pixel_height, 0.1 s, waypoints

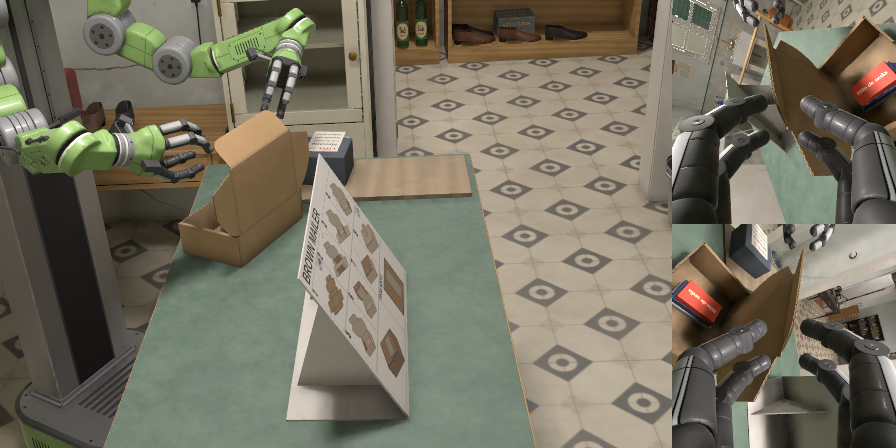R -308 694 1557, 73 35 59, 50 -86 -12, 29, tips 19 -22 146, 18 22 146, -18 22 147, -18 -21 146. L -173 693 1784, -16 34 -93, -34 86 38, 28, tips 19 22 146, 18 -22 147, -18 -21 147, -18 22 146. Base. Camera 949, -3 49 87, 100 6 0

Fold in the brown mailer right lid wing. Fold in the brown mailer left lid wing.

R198156252470469479500t500500500i500500500m500501500r500500500 L283103252497532464499t500500500i500500500m500500500r500500500 B500500500
